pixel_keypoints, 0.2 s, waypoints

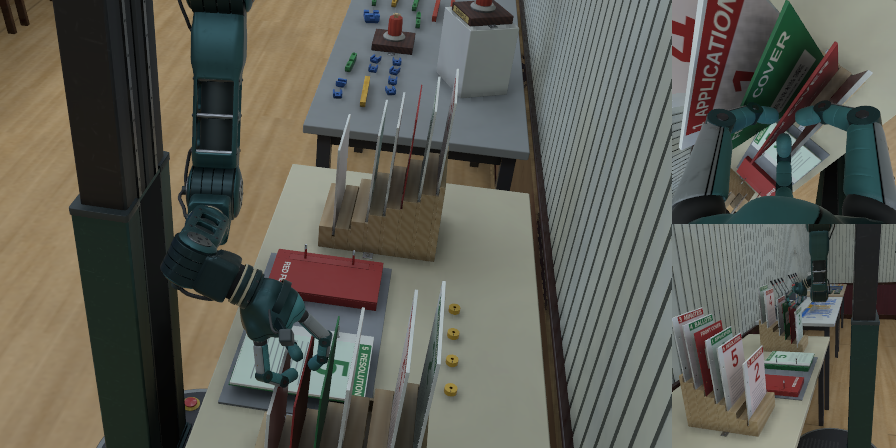R -47 214 1243, 40 79 47, -91 26 33, 25, tips 0 -16 144, 20 12 137, -20 11 137. Base. Camera 1900, 6 -82 -57

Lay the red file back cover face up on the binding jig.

R433632505482715504452724506t500499497i501500500m499500500 B500500500
